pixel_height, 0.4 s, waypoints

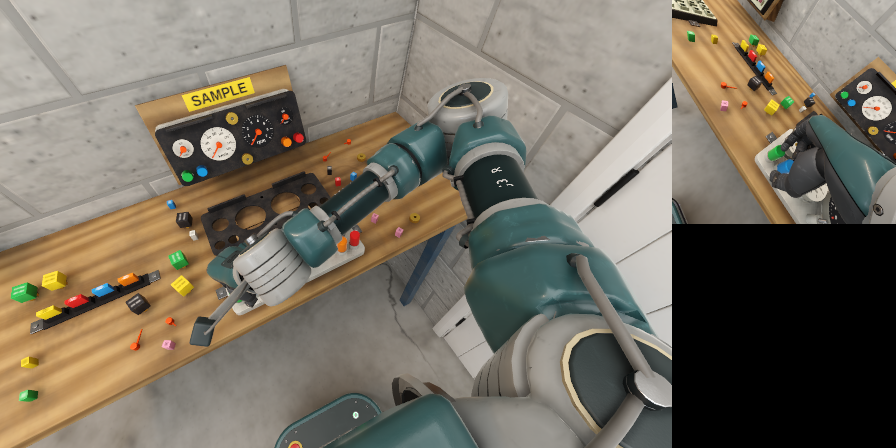R -176 517 203, -3 100 -4, -81 0 59, 20, tips 15 23 124, 15 71 126, 7 44 74, -10 40 66, -22 39 59. Base. Camera 598, 0 82 57, 100 0 0

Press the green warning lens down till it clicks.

R240293082505500496499t500500500i500500500m500500500r500500500l500500500 B500500500
